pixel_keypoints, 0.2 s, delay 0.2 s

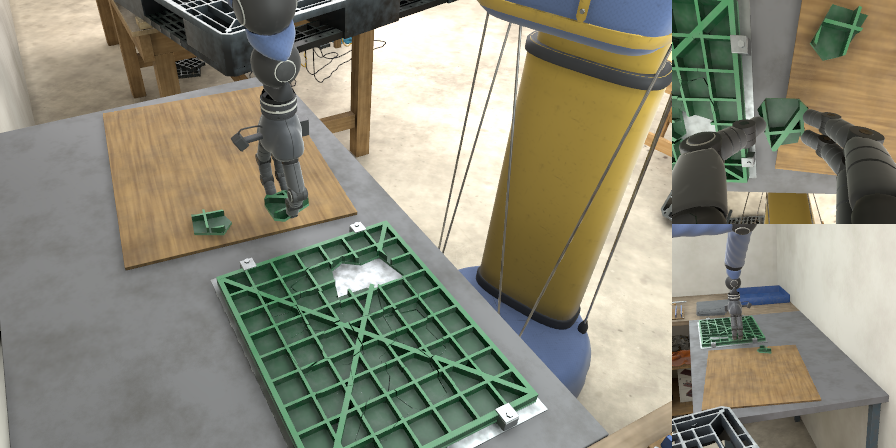R -94 -51 1080, 0 75 66, -43 -59 68, 47, tips 0 -35 176, 15 34 178, -15 35 178. Base. Camera 754, 0 -76 -65

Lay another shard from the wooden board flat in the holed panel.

R485398463498487479473475454t500510498i500493498m500492499 B500500500
